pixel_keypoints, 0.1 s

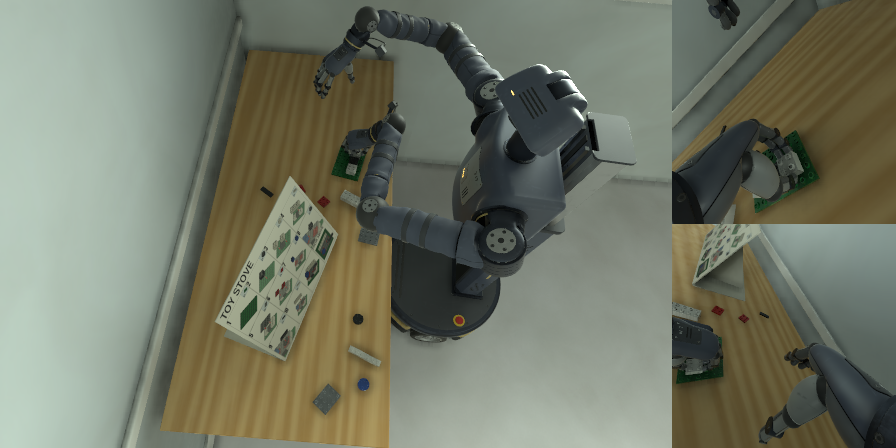R 5 -446 1308, -4 44 90, -83 48 -27, 96, tips 15 -12 123, 21 106 124, 4 106 125, -13 107 122, -28 104 102. L 71 -255 1405, -3 43 90, 96 25 -8, 26, tips 15 -25 124, 24 -65 125, 6 -65 125, -10 -43 56, -22 -42 51. Base. Camera 1186, 4 -43 -90

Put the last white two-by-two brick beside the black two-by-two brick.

R502251500t500500500 L522359502523394502515390501t502472490i498513496m499515494r500500500l500500500
